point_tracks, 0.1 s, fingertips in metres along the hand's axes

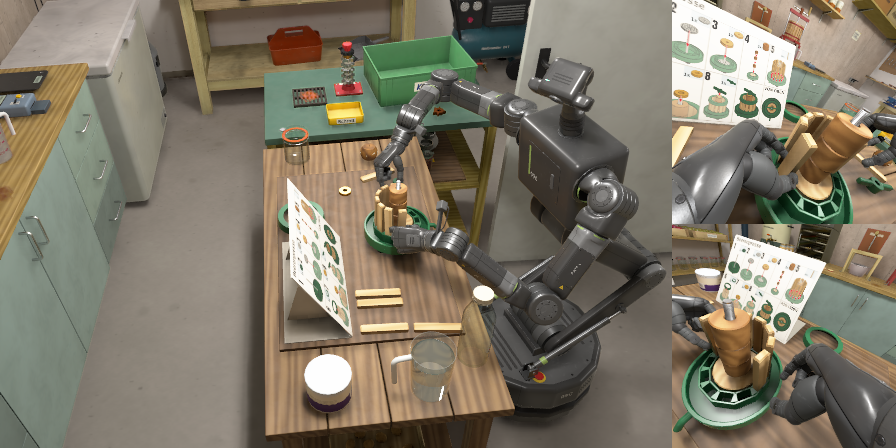R 176 -118 1889, 18 94 30, -93 27 -26, 16, tips 15 25 125, 16 70 126, 6 43 74, -10 40 66, -21 39 60. L 192 13 1767, -6 -18 98, 100 -8 5, 14, tips 16 -26 125, 16 -64 126, 7 -45 63, -10 -43 56, -22 -41 52. Base. Camera 1286, -4 -75 -66
0: (384.8, 148.6, 1.853)
1: (396.0, 184.2, 1.893)
2: (385.6, 187.1, 1.884)
3 thumb: (0.015, 0.025, 0.125)
4 index: (0.016, 0.070, 0.126)
5 middle: (0.006, 0.043, 0.074)
6 ring: (-0.010, 0.040, 0.066)
7 little: (-0.021, 0.039, 0.060)
10: (407.2, 235.4, 1.649)
11: (405.7, 226.9, 1.767)
12: (394.4, 227.8, 1.766)
13 thumb: (0.016, -0.026, 0.125)
14 index: (0.016, -0.064, 0.126)
15 middle: (0.007, -0.045, 0.063)
16 ring: (-0.010, -0.043, 0.056)
17 little: (-0.022, -0.041, 0.052)
base: (0.000, 0.000, 0.000)

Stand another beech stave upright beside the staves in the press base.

0: (384.7, 148.6, 1.853)
1: (396.0, 184.2, 1.893)
2: (385.6, 187.1, 1.884)
3 thumb: (0.016, 0.025, 0.125)
4 index: (0.015, 0.070, 0.126)
7 little: (-0.022, 0.039, 0.059)
10: (407.0, 235.3, 1.649)
11: (406.7, 226.7, 1.768)
12: (393.0, 227.8, 1.766)
13 thumb: (0.015, -0.023, 0.124)
14 index: (0.015, -0.072, 0.125)
15 middle: (0.007, -0.044, 0.067)
16 ring: (-0.010, -0.041, 0.062)
17 little: (-0.021, -0.039, 0.056)
